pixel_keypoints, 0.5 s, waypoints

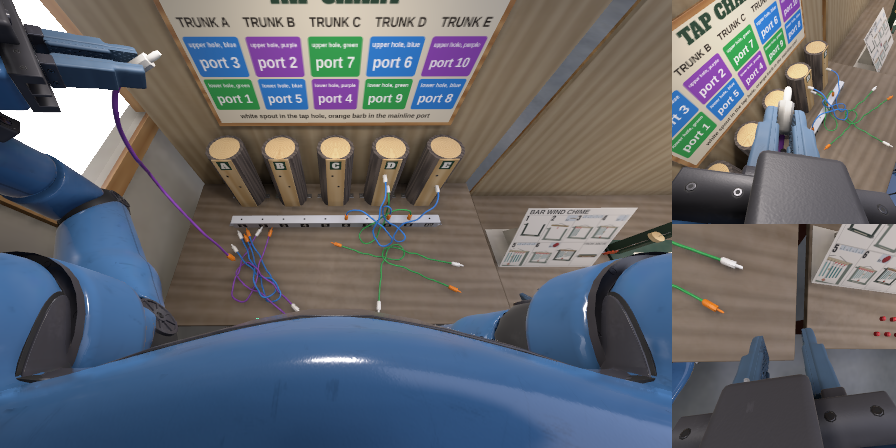R 550 202 623, 22 -5 97, 91 -34 -22, 36. L -256 -194 278, 71 -30 64, 44 90 -7, 15. Base. Head 0 62. Camera 1738, 0 -47 -88

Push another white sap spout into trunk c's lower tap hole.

R730636502685611501707603501 L350313735455352591453337612 B500500500
